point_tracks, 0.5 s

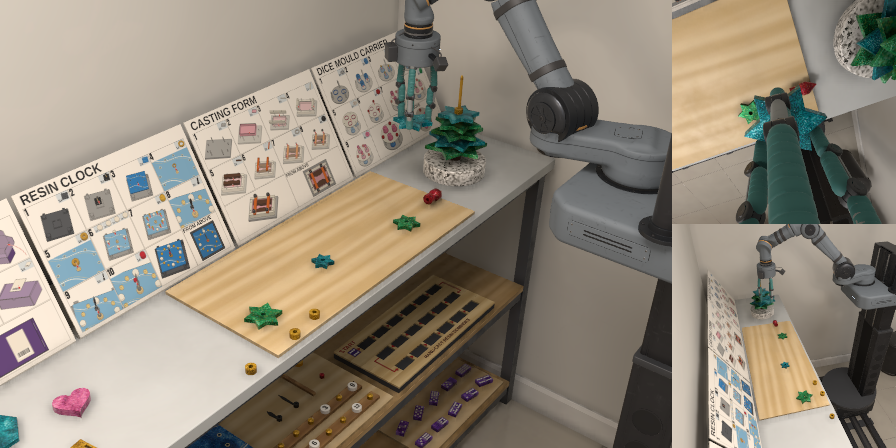R 179 -248 2020, -1 85 52, 28 -50 82, 57. Base. Camera 1075, 1 -85 -52
0: (415.0, 66.9, 1.958)
1: (408.4, 122.6, 1.989)
2: (415.4, 109.5, 2.052)
base: (0.000, 0.000, 0.000)

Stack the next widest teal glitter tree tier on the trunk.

0: (434.2, 23.8, 2.000)
1: (425.8, 78.3, 2.034)
2: (435.2, 68.1, 2.091)
